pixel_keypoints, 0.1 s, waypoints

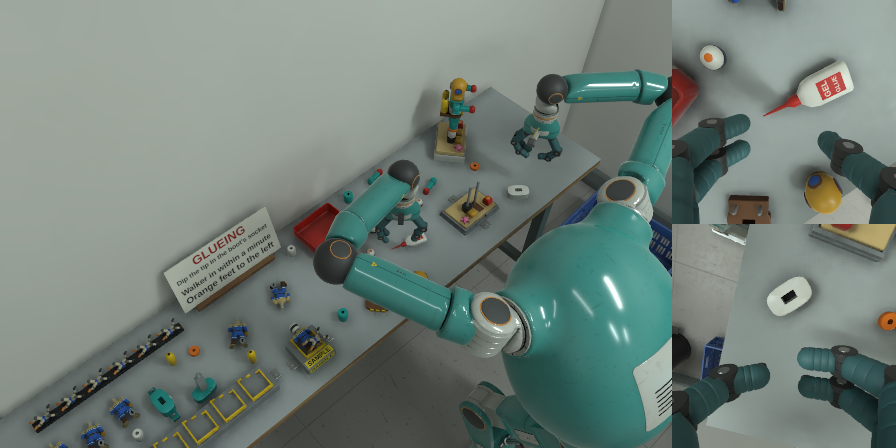R 526 -181 1817, 4 60 80, -88 -35 31, 19, tips 0 -19 130, 12 17 131, -12 17 131. L 163 30 1736, 4 60 80, 99 6 -10, 54, tips 0 36 146, 12 -35 147, -12 -35 147. Base. Camera 1475, -3 -60 -80

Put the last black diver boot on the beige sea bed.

R704349500703402499687394501t500500500i500500500m500499500 L520504476536540484505553472t500500500i500500500m500500500 B500500500
